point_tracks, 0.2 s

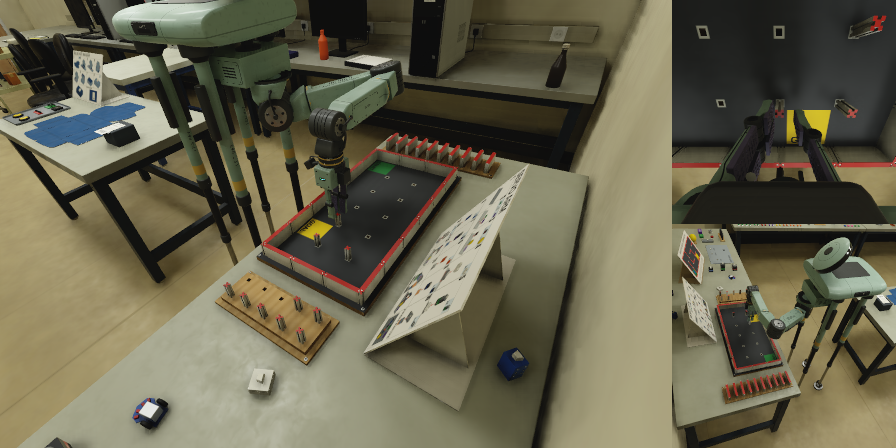R 0 -42 905, 8 77 63, -58 55 -60, 25. Base. Camera 1382, -7 -77 -64
0: (331.3, 170.8, 0.829)
1: (339.4, 203.9, 0.918)
2: (330.1, 212.4, 0.891)
base: (0.000, 0.000, 0.000)

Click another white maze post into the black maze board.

0: (324.7, 172.6, 0.783)
1: (333.9, 207.2, 0.873)
2: (323.9, 216.2, 0.846)
